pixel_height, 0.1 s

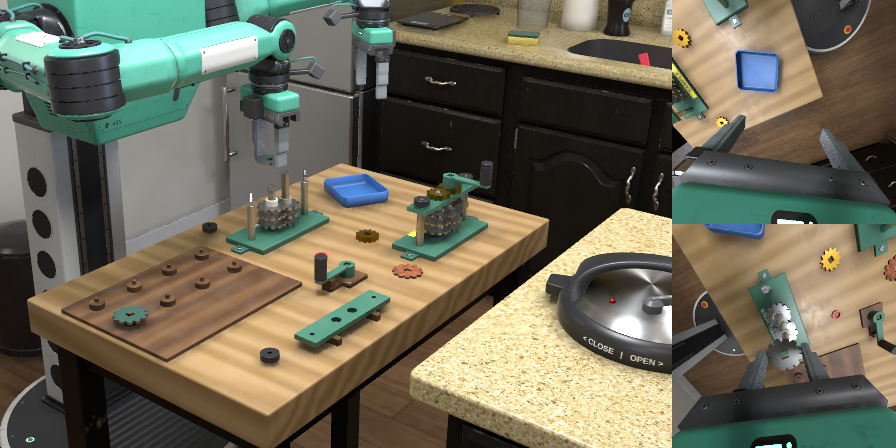R -107 548 1561, 0 100 0, 65 0 -76, 49. L 78 496 1853, 0 100 -1, -31 2 95, 110. Base. Camera 699, 1 40 92, 100 -1 0

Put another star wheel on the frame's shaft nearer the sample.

R283155143500505499492 L370084203 B500500500
